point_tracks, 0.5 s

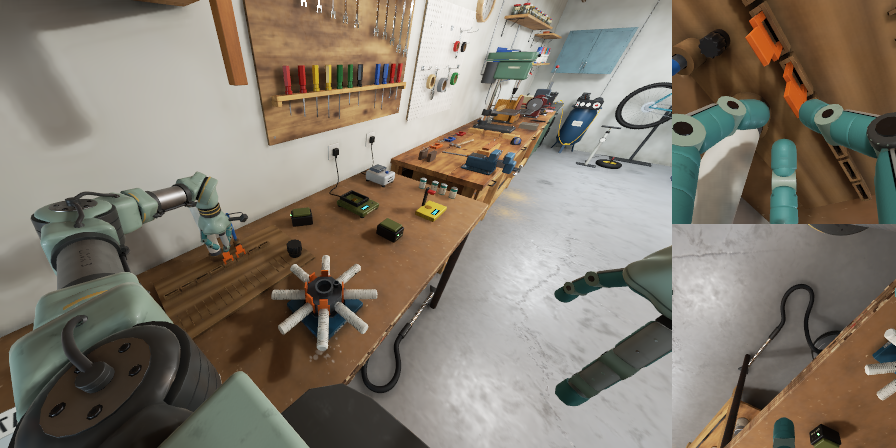R 302 143 240, 0 81 59, -79 -36 50, 142, tips 0 -82 147, 71 41 147, -71 41 147. L -399 76 791, -8 75 66, 71 51 -49, 24, tips 0 20 146, 17 -10 146, -17 -10 147. Base. Head 38 36. Camera 632, 0 -81 -59
0: (736.1, 284.4, 0.169)
1: (746.0, 416.9, 0.200)
2: (525.7, 313.9, 0.280)
3: (0.000, -0.082, 0.147)
4: (0.071, 0.041, 0.147)
5: (-0.071, 0.041, 0.147)
10: (212.6, 218.6, 0.712)
11: (224.9, 247.9, 0.780)
12: (219.2, 241.0, 0.802)
13: (0.000, 0.020, 0.146)
14: (0.017, -0.010, 0.146)
15: (-0.017, -0.010, 0.147)
base: (0.000, 0.000, 0.000)
head: (0.661, 0.630)

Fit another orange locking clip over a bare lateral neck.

0: (735.6, 284.2, 0.169)
1: (745.5, 416.5, 0.200)
2: (525.5, 313.8, 0.280)
10: (215.2, 225.6, 0.727)
11: (226.7, 254.0, 0.795)
12: (221.0, 247.1, 0.816)
